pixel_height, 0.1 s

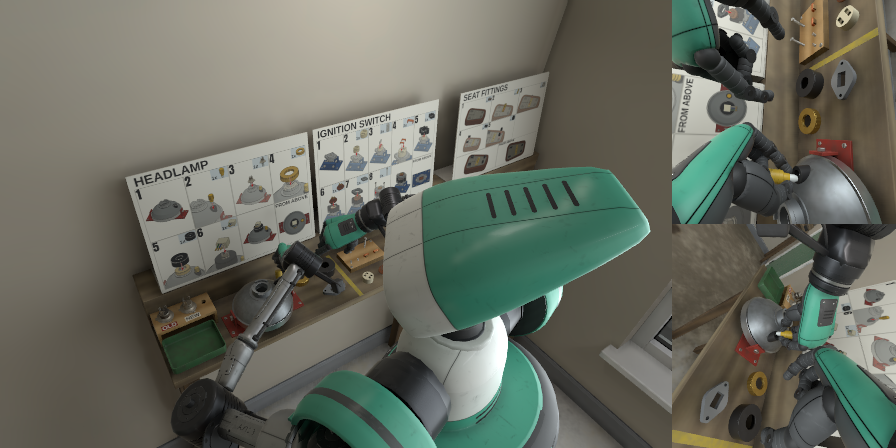R 31 772 821, -17 91 38, -93 -3 -36, 44, tips 15 7 124, 15 87 125, 6 44 74, -10 40 66, -22 39 60. L -95 809 758, -50 87 7, -22 -5 -97, 0, tips 10 -36 123, 17 -55 125, 6 -45 63, -10 -43 55, -22 -42 50. Base. Camera 901, 3 63 77, 100 -5 0

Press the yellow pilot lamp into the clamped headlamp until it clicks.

R331252129m500500500r500500499l500500500 L280280085500500500500t507482494i503517493m500501501r500500501l500500500 B500500500
